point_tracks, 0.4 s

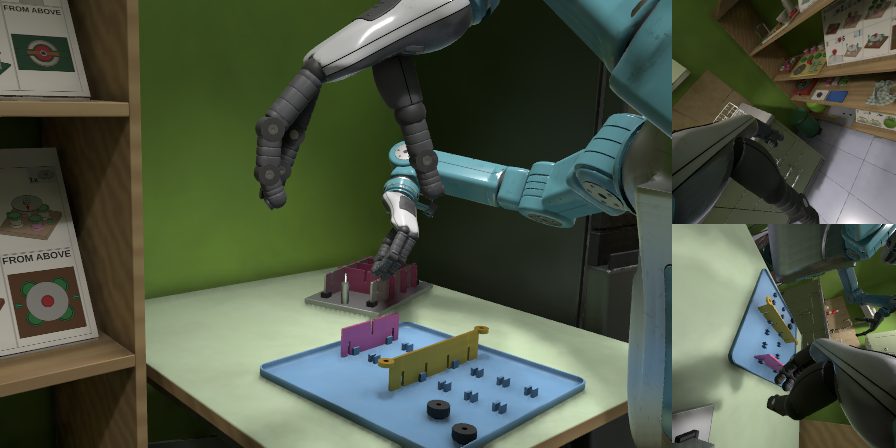R 77 79 1228, -50 87 -1, 24 13 -96, 18, tips 15 30 125, 21 63 125, 5 63 125. L 13 -28 497, -2 98 18, 95 -4 31, 96, tips 15 12 123, 21 -106 124, 4 -106 125. Base. Camera 400, 3 -98 -18
0: (413.9, 208.5, 1.229)
1: (376.2, 266.5, 1.247)
2: (382.8, 270.8, 1.210)
3: (0.015, 0.030, 0.125)
4: (0.021, 0.063, 0.125)
5: (0.005, 0.063, 0.125)
10: (358.5, 5.3, 0.475)
11: (429.5, 181.9, 0.514)
12: (272.9, 185.1, 0.479)
13: (0.015, 0.012, 0.123)
14: (0.021, -0.106, 0.124)
15: (0.004, -0.106, 0.125)
base: (0.000, 0.000, 0.000)

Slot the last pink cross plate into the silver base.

0: (409.0, 219.3, 1.163)
1: (374.1, 284.8, 1.153)
2: (390.9, 289.0, 1.125)
3: (0.015, 0.029, 0.125)
4: (0.021, 0.064, 0.125)
10: (358.4, 5.1, 0.475)
11: (429.3, 181.8, 0.514)
12: (272.7, 184.9, 0.479)
